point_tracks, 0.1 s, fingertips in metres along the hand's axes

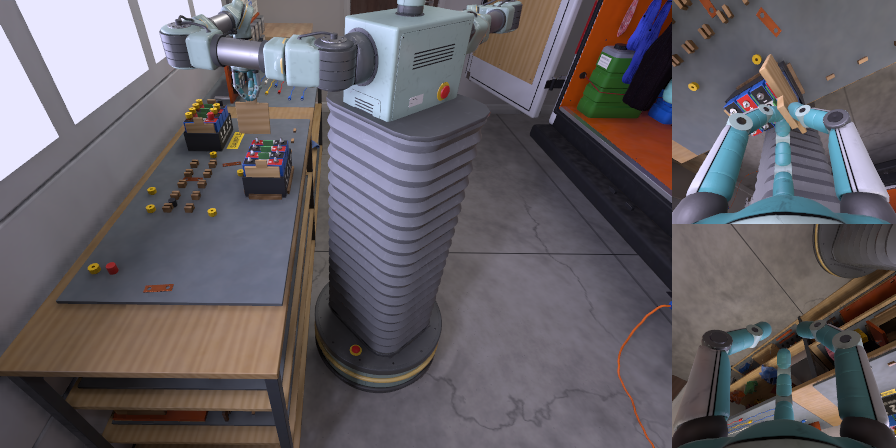R 310 -557 1456, -1 77 64, -94 21 -26, 34, tips 0 -25 146, 22 12 147, -22 12 147. L -288 -429 1208, -2 77 64, 1 -64 77, 3, tips 0 14 146, 5 -5 145, -6 -5 145. Base. Camera 729, 1 -77 -64
0: (416.1, 53.7, 1.380)
1: (417.5, 84.7, 1.463)
2: (405.6, 86.1, 1.449)
3 thumb: (0.000, -0.025, 0.146)
4 index: (0.022, 0.012, 0.147)
5 middle: (-0.022, 0.012, 0.147)
10: (244.1, 57.5, 1.131)
11: (249.9, 94.3, 1.217)
12: (248.6, 96.7, 1.199)
13 thumb: (0.000, 0.014, 0.146)
14 index: (0.005, -0.005, 0.145)
15 middle: (-0.006, -0.005, 0.145)
base: (0.000, 0.000, 0.000)

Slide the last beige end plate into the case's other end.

0: (416.1, 53.7, 1.380)
1: (417.6, 84.7, 1.463)
2: (405.6, 86.2, 1.449)
4 index: (0.022, 0.013, 0.147)
5 middle: (-0.022, 0.013, 0.147)
10: (259.4, 57.6, 1.132)
11: (264.7, 93.8, 1.221)
12: (263.0, 97.5, 1.195)
13 thumb: (0.000, -0.008, 0.134)
14 index: (-0.017, 0.009, 0.126)
15 middle: (0.015, 0.009, 0.128)
